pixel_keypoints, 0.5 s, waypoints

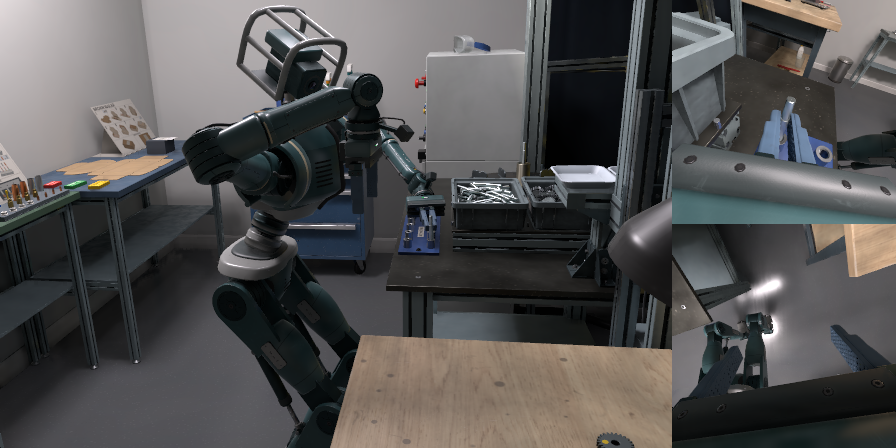R 57 -49 1175, 4 95 30, -27 30 -91, 110. L 269 5 1719, 4 60 -80, -100 5 -1, 11. Base. Camera 1410, -4 -95 -30

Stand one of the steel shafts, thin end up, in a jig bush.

R527370500 L586468501589505501596504501 B500500500
